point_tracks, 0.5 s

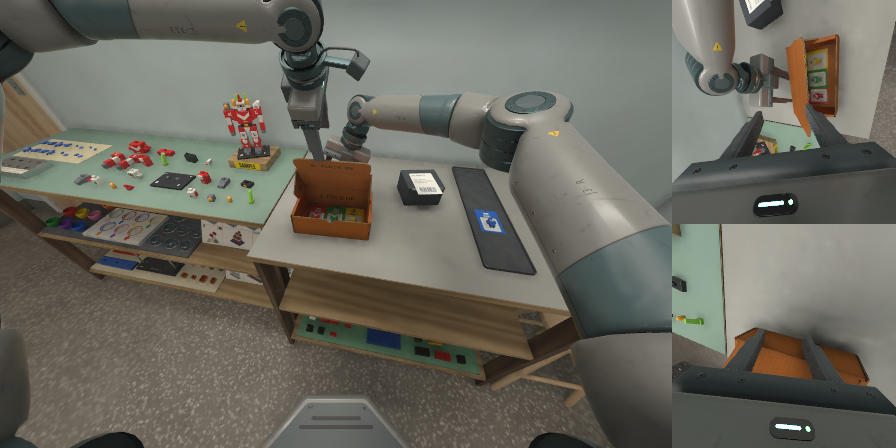R -15 -112 740, -34 68 65, 93 34 13, 70. L -34 -195 518, 7 26 96, -12 96 -25, 78. Base. Head 0 45. Camera 499, 0 -70 -71
0: (343.8, 157.4, 0.662)
1: (317.7, 184.1, 0.734)
2: (343.0, 193.8, 0.746)
10: (311.1, 97.2, 0.402)
11: (317.4, 157.5, 0.506)
12: (323.1, 120.7, 0.530)
base: (0.000, 0.000, 0.000)
head: (0.001, 0.784)

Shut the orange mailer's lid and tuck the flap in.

0: (343.7, 157.2, 0.662)
1: (317.7, 184.1, 0.734)
2: (343.0, 193.7, 0.746)
10: (307.5, 134.7, 0.401)
11: (315.9, 182.0, 0.514)
12: (320.8, 141.5, 0.525)
